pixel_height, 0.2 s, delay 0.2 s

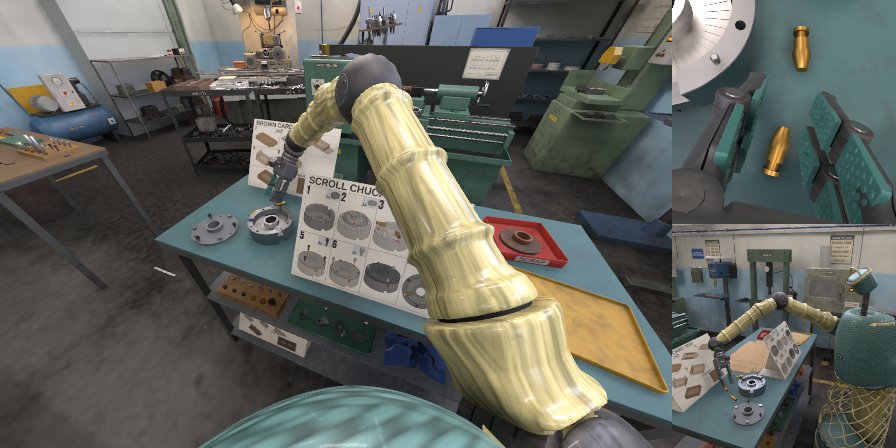R -248 489 759, -46 83 -33, -58 1 81, 36. Base. Head -20 40. Camera 554, 0 64 76, 100 0 0

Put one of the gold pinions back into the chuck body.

R273197049500507500494 B500500500
